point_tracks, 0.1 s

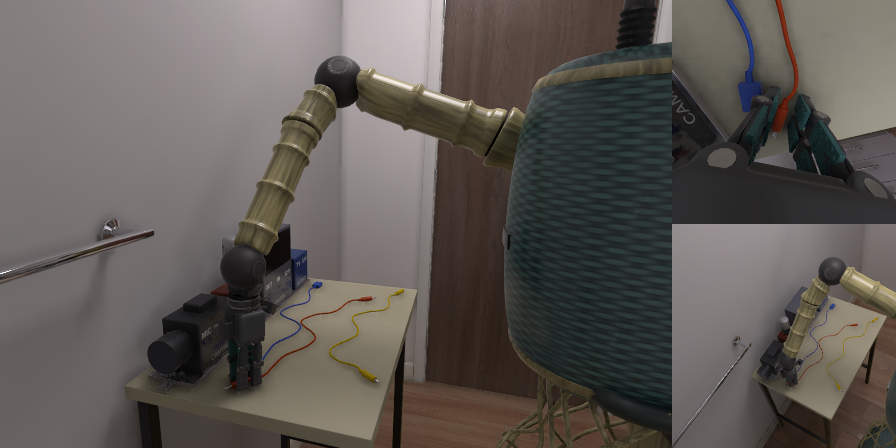R -186 310 835, -2 98 18, 61 16 -78, 22. Base. Camera 495, 0 -98 -20
0: (243.4, 318.9, 0.813)
1: (240.1, 369.4, 0.851)
2: (249.1, 378.6, 0.818)
base: (0.000, 0.000, 0.000)

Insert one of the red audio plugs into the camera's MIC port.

0: (243.9, 321.3, 0.814)
1: (240.5, 371.6, 0.852)
2: (249.6, 380.9, 0.819)
